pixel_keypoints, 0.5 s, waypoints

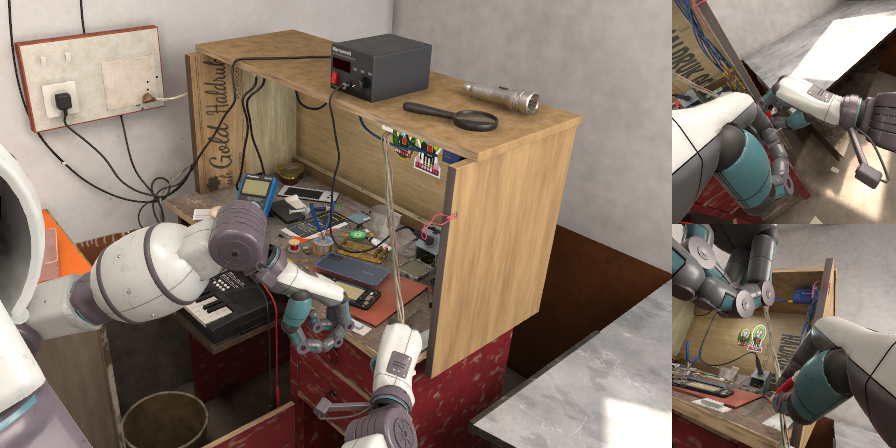R 103 213 1218, 6 3 100, 38 -93 1, 0, tips 21 43 153, 24 70 155, 9 56 79. L -26 212 1121, 5 95 30, -88 19 -45, 0, tips 24 -50 132, 28 -66 135, 9 -55 84. Base. Camera 1592, 3 -88 -47

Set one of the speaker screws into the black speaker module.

R558689500t502509497i501492498m500500500 L483592510479699494491696490t500498499i500502499m500500501 B500500500
